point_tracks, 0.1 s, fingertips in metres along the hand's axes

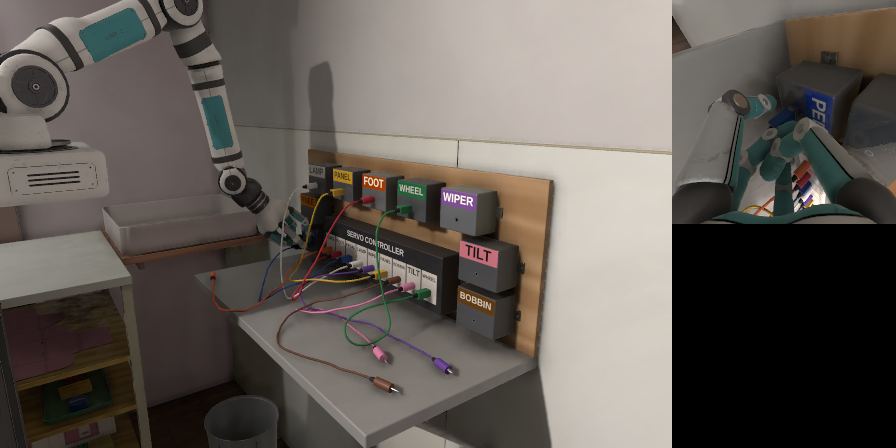R -95 50 1293, 65 65 40, 67 -24 -70, 31, tips 0 -27 149, -20 6 98, 10 16 146, -14 19 145, 9 3 130. Base. Camera 415, -2 -97 -24
0: (268.7, 212.4, 1.244)
1: (294.2, 243.4, 1.310)
2: (305.8, 239.5, 1.275)
3 thumb: (0.000, -0.027, 0.149)
4 index: (-0.020, 0.006, 0.098)
5 middle: (0.010, 0.016, 0.146)
6 ring: (-0.014, 0.019, 0.145)
7 little: (0.009, 0.003, 0.130)
base: (0.000, 0.000, 0.000)

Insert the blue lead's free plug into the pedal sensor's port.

0: (272.2, 212.7, 1.232)
1: (294.3, 242.2, 1.312)
2: (307.7, 241.0, 1.272)
3 thumb: (0.000, -0.028, 0.149)
4 index: (-0.020, 0.006, 0.099)
5 middle: (0.016, 0.021, 0.148)
7 little: (0.010, 0.003, 0.130)
